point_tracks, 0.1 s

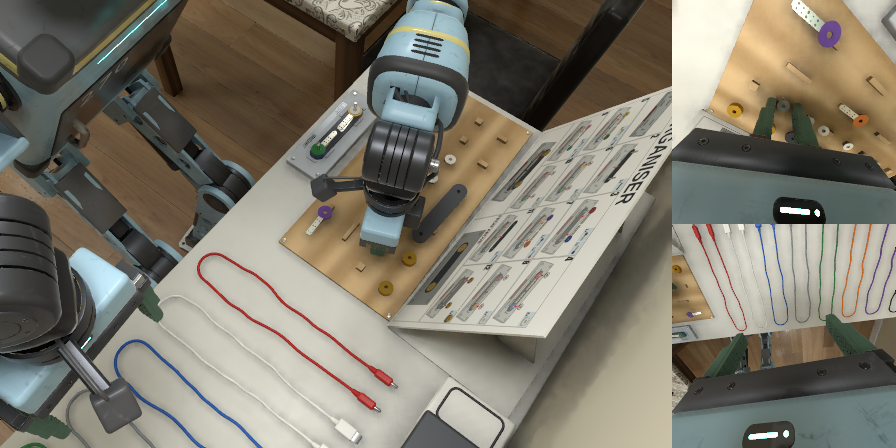R -201 123 541, -2 46 89, -53 75 -39, 110. L 64 20 884, -3 46 89, 26 -85 45, 24. Base. Camera 813, 2 -46 -89
0: (49.4, 320.4, 0.434)
1: (152.0, 304.3, 0.567)
2: (49.8, 430.1, 0.516)
10: (388.9, 194.8, 0.778)
11: (383.3, 223.9, 0.894)
12: (376.3, 250.8, 0.874)
base: (0.000, 0.000, 0.000)

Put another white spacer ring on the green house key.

0: (49.3, 320.5, 0.434)
1: (151.9, 304.4, 0.567)
2: (49.7, 430.2, 0.516)
10: (388.7, 195.9, 0.780)
11: (383.2, 224.9, 0.896)
12: (376.2, 251.7, 0.876)
